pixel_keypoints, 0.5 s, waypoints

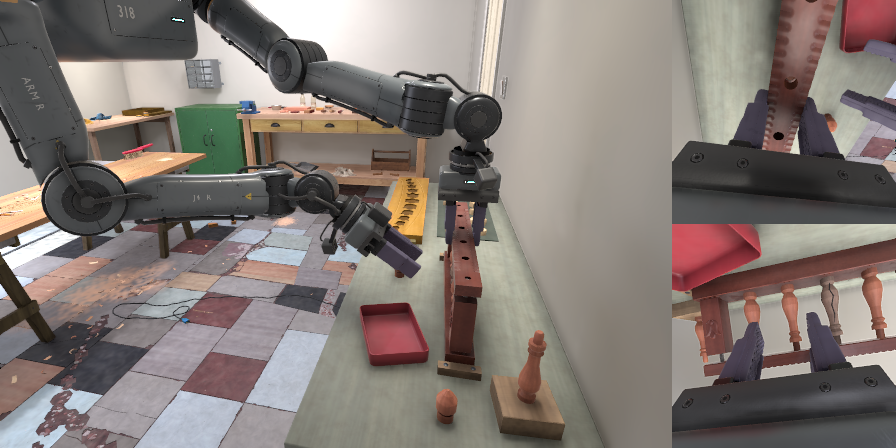R 135 65 693, 81 59 3, 25 -38 89, 48. L 225 22 694, 3 92 38, -97 -7 23, 35. Base. Camera 1123, -3 -92 -38

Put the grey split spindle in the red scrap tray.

R520494500 L633396488620496483632497494 B500500500
